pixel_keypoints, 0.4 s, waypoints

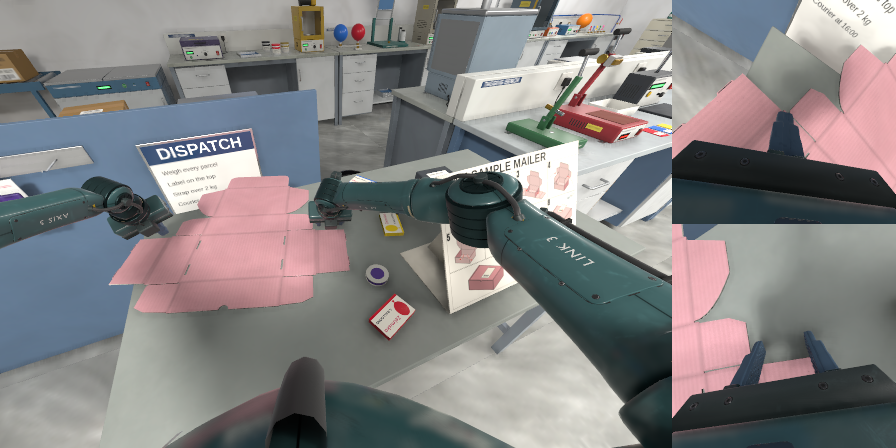R -19 -7 751, -3 27 96, 100 -5 5, 55. L -473 17 682, -13 35 93, 79 -53 31, 0. Base. Head -6 42. Camera 1317, 0 -74 -67

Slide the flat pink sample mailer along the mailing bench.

R493478507480499506505497506 L304483558330500551324506552
